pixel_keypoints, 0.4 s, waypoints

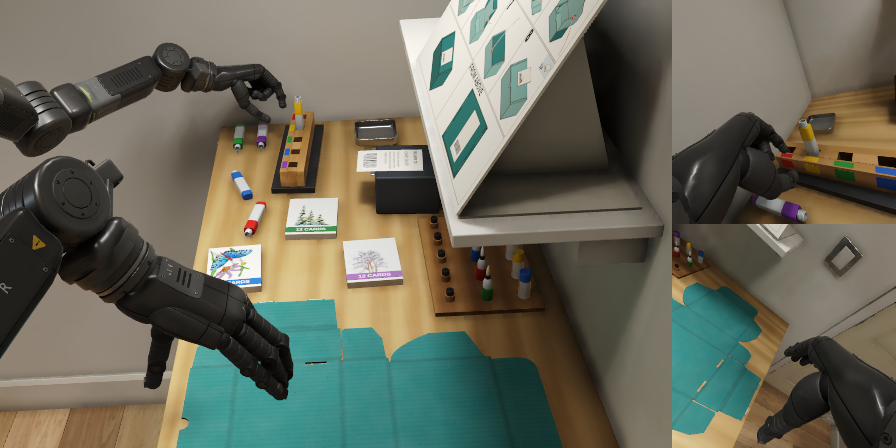R -111 139 804, 5 84 54, 100 -6 0, 96, tips 15 -12 123, 21 106 124, 4 106 125, -13 107 122, -28 104 102. L -125 -225 1712, 58 70 42, -69 69 -22, 15, tips 14 -26 124, 15 -69 125, 7 -43 74, -10 -40 66, -21 -39 59. Base. Camera 807, -5 -84 -54

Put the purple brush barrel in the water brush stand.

R362564500 L406254489418333509437320506t500502500i500498500m500499499l500500500
